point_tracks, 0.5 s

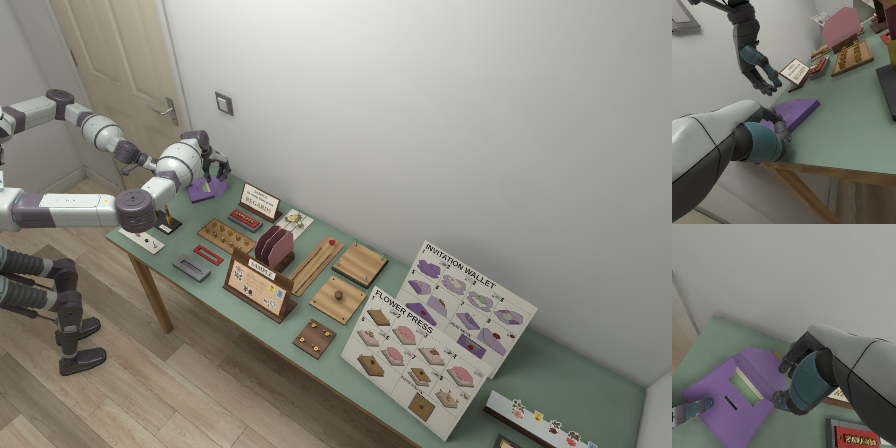R -546 -210 2053, -23 77 60, 70 -30 65, 33, tips 21 31 153, 29 84 155, 6 84 155. L -748 -179 2128, 27 65 71, -96 21 17, 0, tips 44 -96 117, 40 -136 150, 8 -50 80. Base. Camera 1466, 4 -68 -73
0: (215.3, 153.3, 1.981)
1: (208.3, 177.6, 2.036)
2: (218.5, 175.0, 2.070)
3: (0.021, 0.031, 0.153)
4: (0.029, 0.084, 0.155)
5: (0.006, 0.084, 0.155)
10: (160.3, 165.3, 2.043)
11: (172.3, 184.9, 2.130)
12: (176.2, 183.9, 2.127)
13: (0.044, -0.096, 0.117)
14: (0.040, -0.136, 0.150)
15: (0.008, -0.050, 0.080)
base: (0.000, 0.000, 0.000)

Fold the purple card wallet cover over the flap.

0: (220.2, 151.8, 2.000)
1: (213.2, 175.5, 2.057)
2: (222.7, 173.8, 2.085)
3: (0.021, 0.034, 0.153)
4: (0.030, 0.082, 0.155)
5: (0.006, 0.082, 0.155)
10: (160.5, 165.5, 2.044)
11: (172.4, 185.1, 2.131)
12: (176.2, 184.1, 2.128)
13: (0.045, -0.096, 0.117)
14: (0.040, -0.135, 0.151)
15: (0.008, -0.049, 0.081)
